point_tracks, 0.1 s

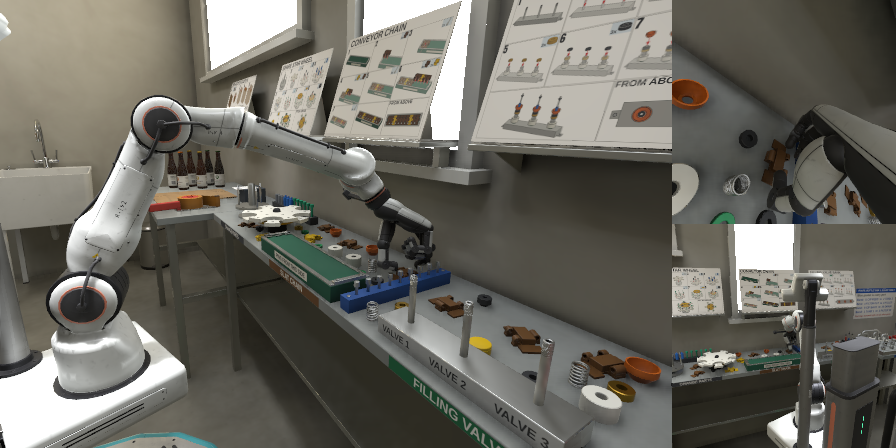R 181 120 922, 5 100 6, 95 -6 30, 28, tips 23 32 154, 23 101 156, 9 62 105, -14 57 93, -30 55 84. Base. Camera 364, 1 -97 -25
0: (403.9, 223.0, 0.915)
1: (397.3, 270.8, 0.915)
2: (414.1, 268.9, 0.929)
3: (0.023, 0.032, 0.154)
4: (0.023, 0.101, 0.156)
5: (0.009, 0.062, 0.105)
6: (-0.014, 0.057, 0.093)
7: (-0.030, 0.055, 0.084)
base: (0.000, 0.000, 0.000)

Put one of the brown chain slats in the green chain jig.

0: (403.6, 227.3, 0.918)
1: (396.9, 275.0, 0.918)
2: (413.7, 273.0, 0.932)
3: (0.023, 0.032, 0.155)
4: (0.023, 0.101, 0.157)
5: (0.009, 0.062, 0.106)
6: (-0.014, 0.057, 0.094)
7: (-0.030, 0.056, 0.084)
